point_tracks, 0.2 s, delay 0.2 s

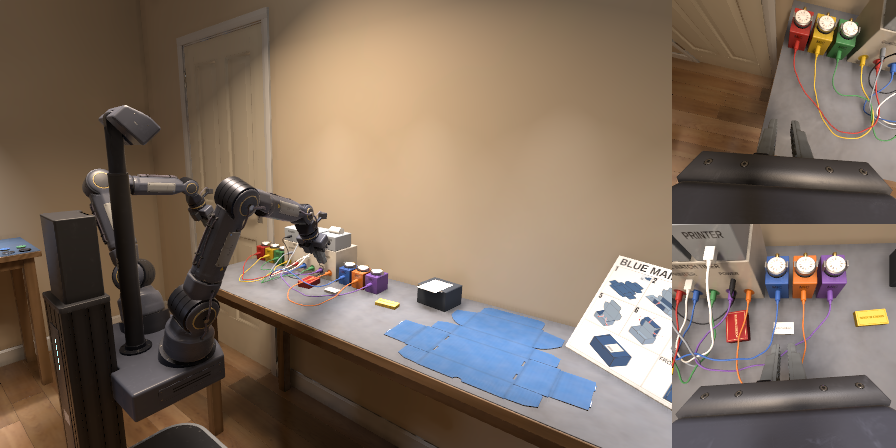R -53 132 1405, 29 74 61, 83 12 -55, 10. L -549 23 1672, 24 79 56, 85 11 -52, 19. Base. Camera 560, 1 -98 -20
0: (309.9, 235.2, 1.332)
1: (317.3, 257.8, 1.413)
2: (323.9, 259.2, 1.397)
10: (198.3, 206.0, 1.604)
11: (213.4, 228.7, 1.662)
12: (207.5, 227.7, 1.682)
base: (0.000, 0.000, 0.000)

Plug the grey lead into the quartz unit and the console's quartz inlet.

0: (309.0, 230.4, 1.244)
1: (317.9, 256.2, 1.320)
2: (325.5, 258.4, 1.295)
10: (198.3, 206.0, 1.604)
11: (213.4, 228.7, 1.662)
12: (207.5, 227.6, 1.682)
